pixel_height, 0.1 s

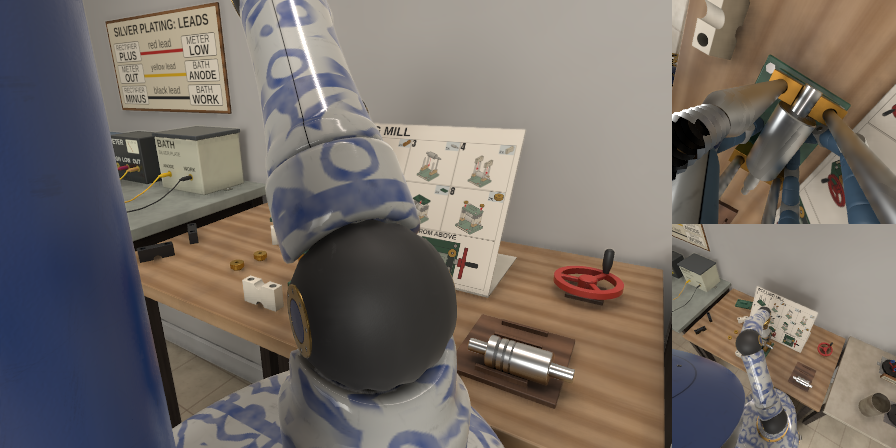R -8 325 739, -9 99 -12, 56 16 81, 38, tips 0 -34 147, 16 19 144, -11 18 143. Base. Camera 383, -1 33 94, 100 4 0

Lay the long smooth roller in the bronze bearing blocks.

R338256056500500500530t500499500i522505503m471506505 B500500500
